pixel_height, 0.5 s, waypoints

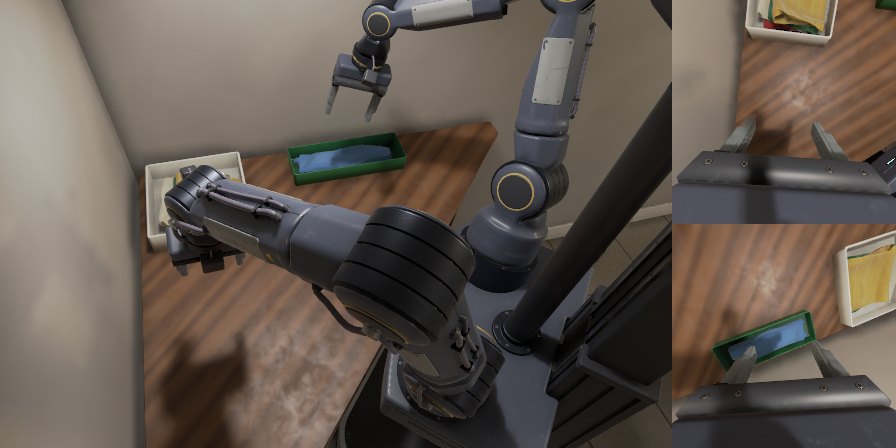R 55 669 847, -23 97 -2, -97 -23 -3, 80. L -181 670 441, -14 97 22, 95 7 31, 80. Base. Camera 889, 3 78 62, 100 -4 0

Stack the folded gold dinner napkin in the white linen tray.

R361107222497505500500 L208274221499497496500 B500500500
